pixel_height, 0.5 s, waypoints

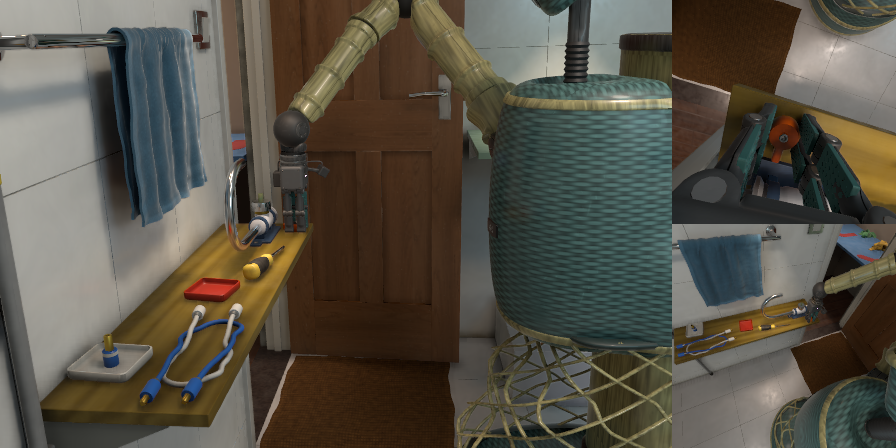R -113 437 1566, 0 100 0, -10 0 -99, 29. Base. Camera 457, -1 27 96, 100 4 0

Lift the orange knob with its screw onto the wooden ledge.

R295222020500500500522 B500500500
